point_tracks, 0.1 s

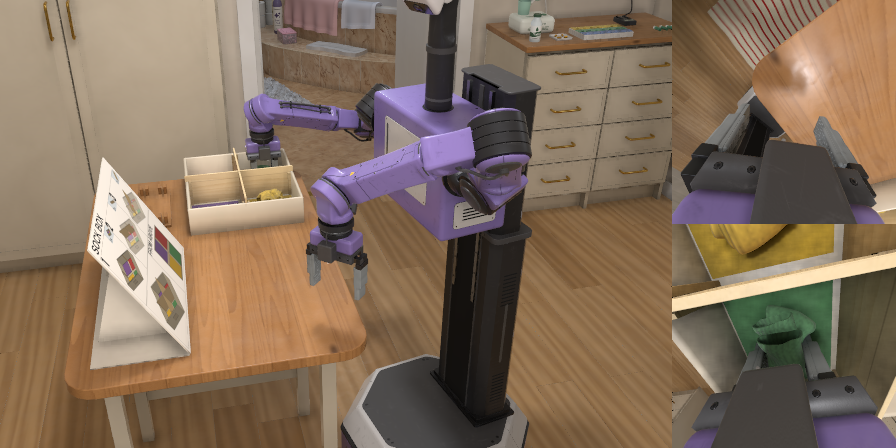R -206 -131 2097, 2 87 48, -98 12 -18, 47. L 2 122 1456, 2 87 48, -86 -24 45, 94. Base. Camera 917, -1 -88 -48
0: (261.4, 139.4, 2.039)
1: (275.5, 176.6, 2.103)
2: (252.6, 179.1, 2.091)
10: (335.2, 231.9, 1.397)
11: (312.3, 276.0, 1.481)
12: (360.9, 291.5, 1.430)
base: (0.000, 0.000, 0.000)

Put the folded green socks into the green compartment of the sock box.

0: (260.3, 139.7, 2.039)
1: (277.4, 176.7, 2.104)
2: (248.6, 179.7, 2.090)
10: (335.2, 232.0, 1.397)
11: (312.3, 276.1, 1.481)
12: (360.9, 291.6, 1.430)
